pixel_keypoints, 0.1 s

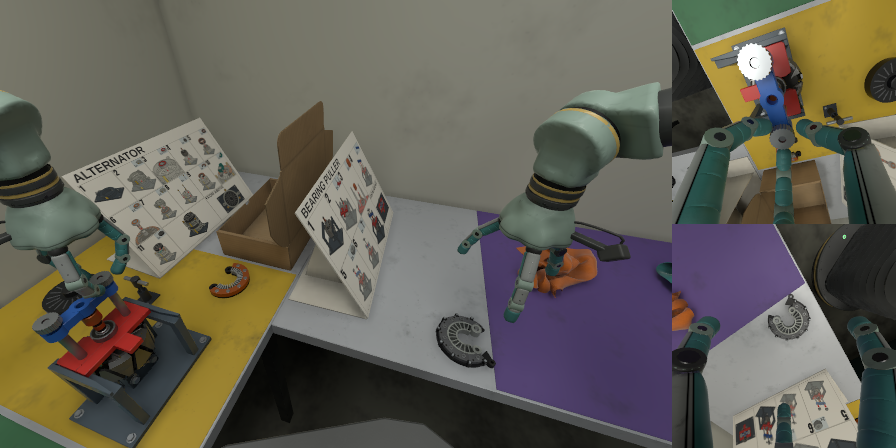R 286 83 481, 0 79 62, -99 9 -12, 142, tips 0 -82 147, 71 41 147, -71 41 147. L -367 81 447, 0 79 62, -100 -4 6, 32, tips 0 24 146, 21 -12 147, -21 -12 146. Base. Camera 1390, 0 -79 -62

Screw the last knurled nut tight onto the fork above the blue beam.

R701487500713565500624581500 L216484500241588471284567527t500500500i500500500m500500500 B500500500
